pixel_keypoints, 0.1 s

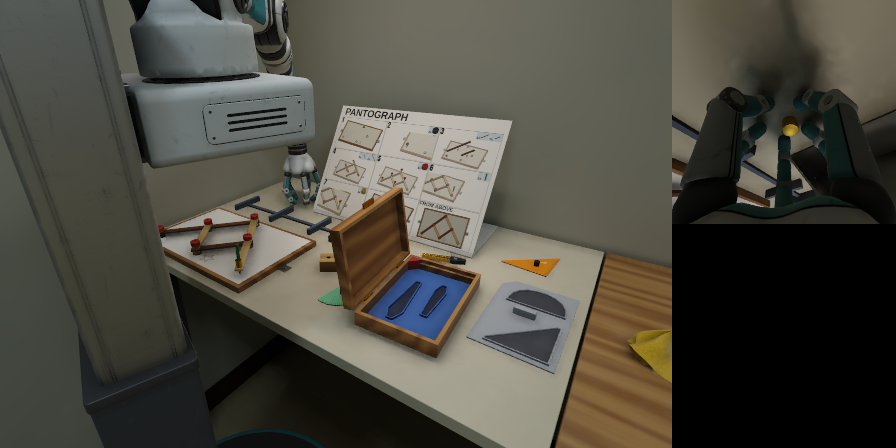R -109 -86 1280, 7 92 40, 81 18 -56, 47, tips 0 -32 146, 30 -10 146, 18 25 146, -18 26 147, -30 -10 147. Base. Camera 1266, -2 -90 -43

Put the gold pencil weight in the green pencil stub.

R464406497458456500477463496t500500500i500500500m500500500r500500500l500500500 B500500500
